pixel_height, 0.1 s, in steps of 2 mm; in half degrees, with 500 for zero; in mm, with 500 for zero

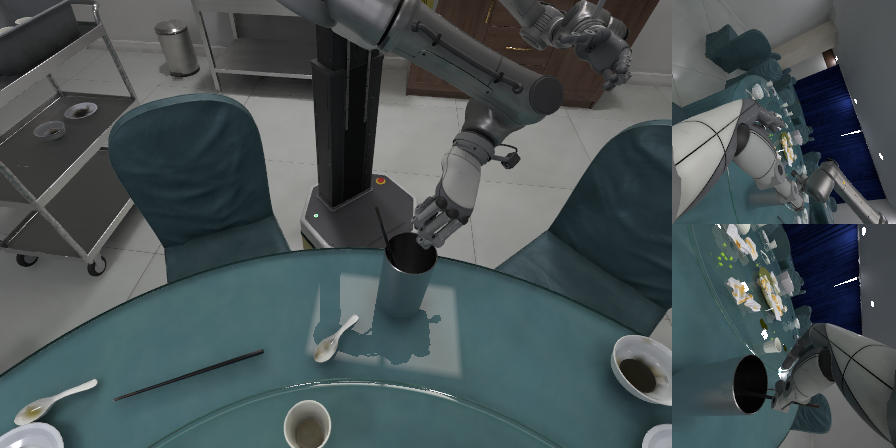R 136 465 378, -56 82 -6, -14 -17 -98, 10, tips 17 32 122, 18 70 123, 7 47 80, -11 44 71. L 497 306 694, -76 -16 -63, -58 -26 77, 104, tips 9 10 133, 25 -112 135, 7 -113 135, -11 -113 131. Camera 1451, 0 76 65, 100 1 0

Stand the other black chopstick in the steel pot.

R427233504492513498499t500500500i500500501m500500500r500500500 L592053573
